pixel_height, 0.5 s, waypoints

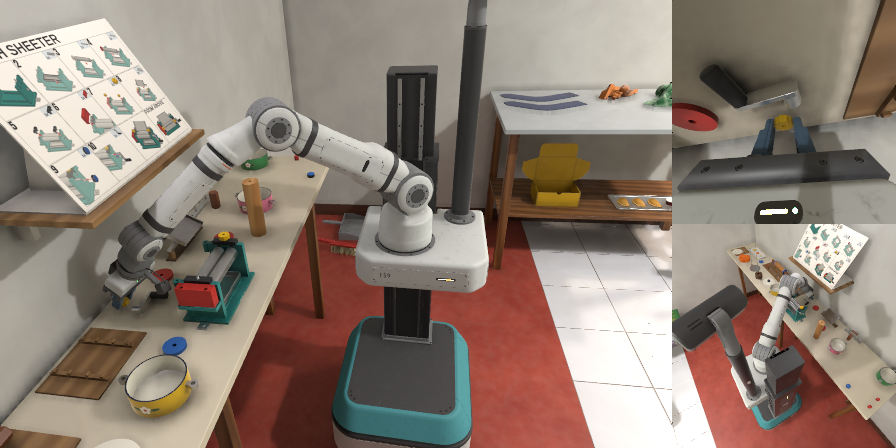R -559 694 869, -51 84 19, -35 0 -94, 26. Base. Camera 713, -3 51 86, 100 6 0

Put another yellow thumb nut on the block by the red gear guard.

R120292038500499501489
